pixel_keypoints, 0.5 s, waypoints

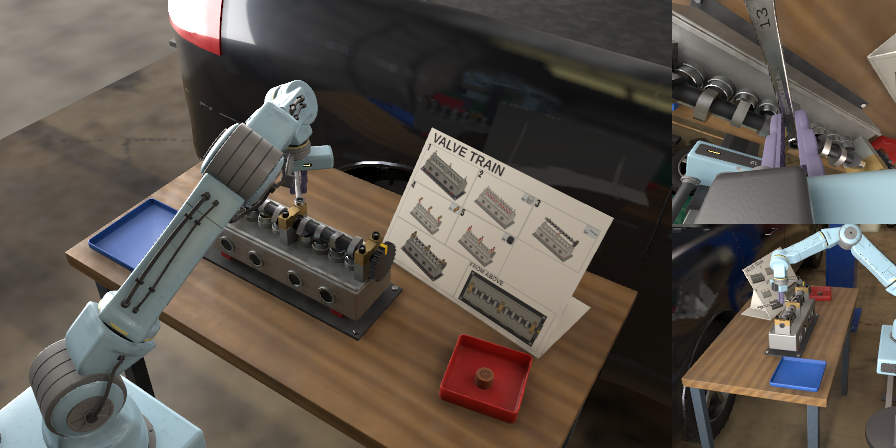R -84 -76 1401, 0 76 65, 99 -9 10, 12. Base. Camera 1030, 0 -77 -64

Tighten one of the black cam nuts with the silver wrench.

R462370500460442503469444498 B500500500
